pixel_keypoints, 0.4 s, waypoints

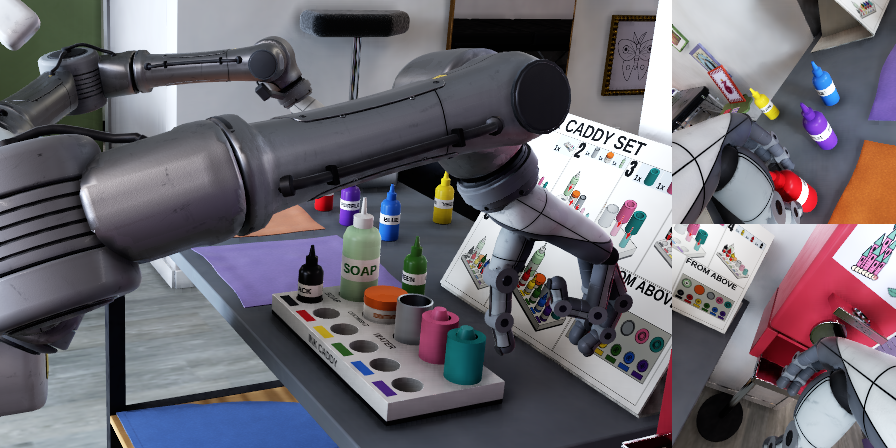R 179 96 849, -6 95 31, 98 0 20, 56, tips 13 15 134, 25 86 135, 7 87 135, -11 44 71. L -20 -81 1772, -5 95 30, -99 -10 13, 34, tips 14 -25 134, 25 -75 136, 7 -76 135, -11 -44 71. Base. Camera 525, 6 -95 -31

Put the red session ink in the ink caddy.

R724465500662666500748662501t500500500i500500500r500500500 L492333500480430499497432501t501495500i500508500m500506500r500500500
